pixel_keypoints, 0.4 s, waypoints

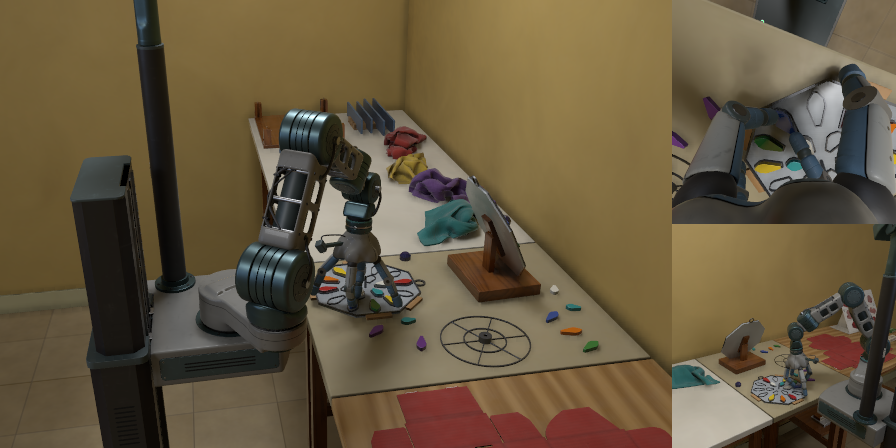R 43 166 1678, -5 95 30, 25 -28 93, 29, tips 0 -24 156, 98 0 155, 0 24 156, -102 0 154. Base. Camera 884, 0 -91 -42

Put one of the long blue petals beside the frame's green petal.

R518538494516613506519603497t500503499i500500500m500495498r500500500 B500500500
